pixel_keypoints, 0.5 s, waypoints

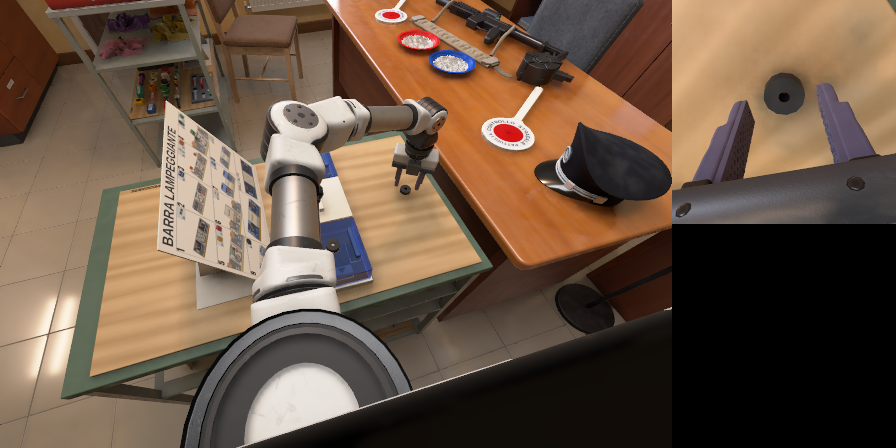R 207 -118 832, 0 56 83, 97 21 -14, 48. Base. Camera 668, 0 -56 -83

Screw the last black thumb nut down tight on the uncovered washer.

R578400525563445519572447526 B500500500
